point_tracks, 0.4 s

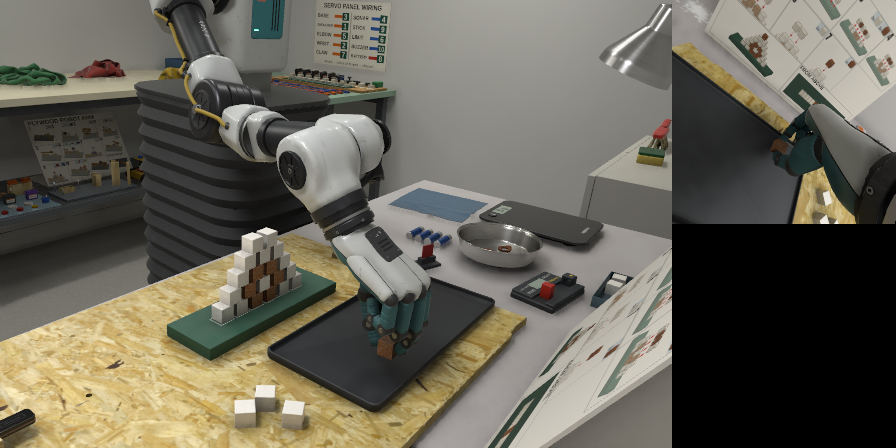R 62 134 650, -6 94 34, 83 24 -50, 7, tips 15 31 124, 15 62 125, 6 44 73, -10 40 65, -21 40 58. Base. Camera 399, 6 -94 -35
0: (399.2, 243.0, 0.609)
1: (378.4, 335.6, 0.657)
2: (399.0, 343.5, 0.644)
3: (0.015, 0.031, 0.124)
4: (0.015, 0.062, 0.125)
5: (0.006, 0.044, 0.073)
6: (-0.010, 0.040, 0.065)
7: (-0.021, 0.040, 0.058)
base: (0.000, 0.000, 0.000)

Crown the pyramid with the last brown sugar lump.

0: (383.2, 164.4, 0.596)
1: (366.1, 265.6, 0.642)
2: (381.3, 270.6, 0.632)
3: (0.016, 0.042, 0.121)
4: (0.017, 0.053, 0.122)
5: (0.006, 0.044, 0.068)
6: (-0.010, 0.040, 0.061)
7: (-0.021, 0.040, 0.055)
